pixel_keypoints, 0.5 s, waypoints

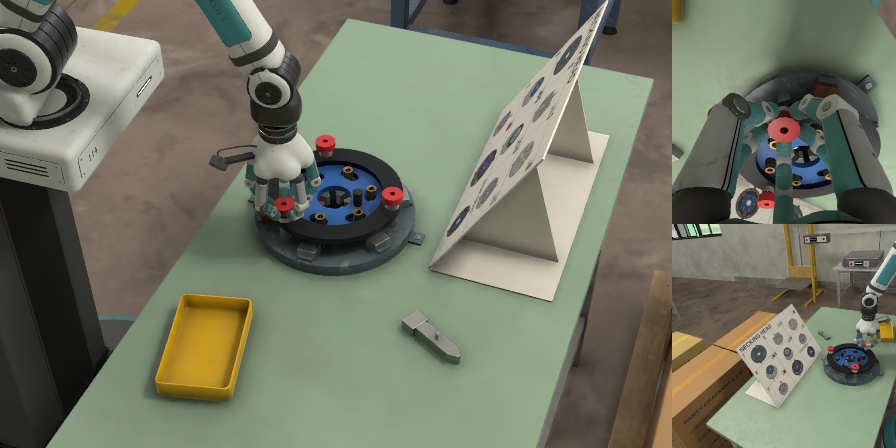R -85 -31 1821, 2 73 68, 58 -57 59, 29, tips 0 -22 146, 22 -6 146, 13 19 146, -13 18 146, -21 -7 146. Base. Camera 2108, -2 -73 -68

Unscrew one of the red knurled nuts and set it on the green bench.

R443385500450480502442461498t500506497i491501496m496492496r505493496l509504496 B500500500
